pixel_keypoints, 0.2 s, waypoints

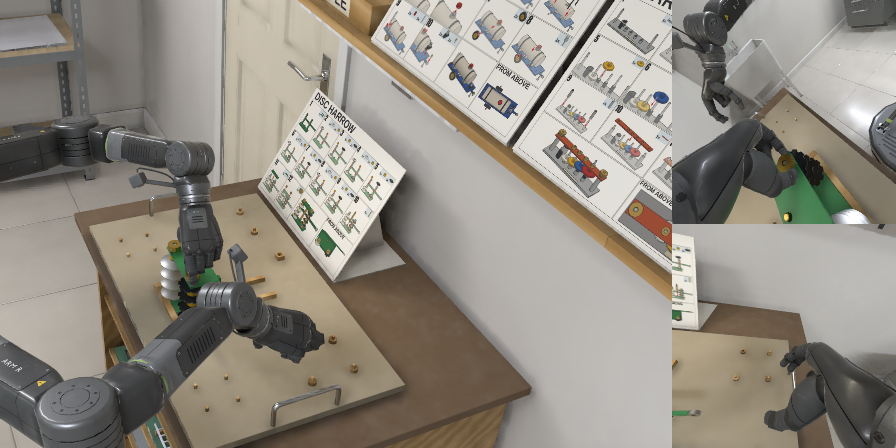R -91 207 1447, -14 50 85, 99 0 16, 69, tips 15 5 124, 24 89 125, 6 89 125, -10 41 66, -21 39 60. L -278 97 1597, -10 82 56, -30 -56 77, 11, tips 17 -29 124, 16 -65 125, 7 -44 63, -10 -42 56, -22 -41 51. Base. Camera 1157, 9 -82 -56

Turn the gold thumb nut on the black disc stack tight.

R454633500420676499473674500t500500500m500500500r500500500l500500499 L356497500356569497357579502t497489497i502510497m500500500r500499499l500499500 B500500500
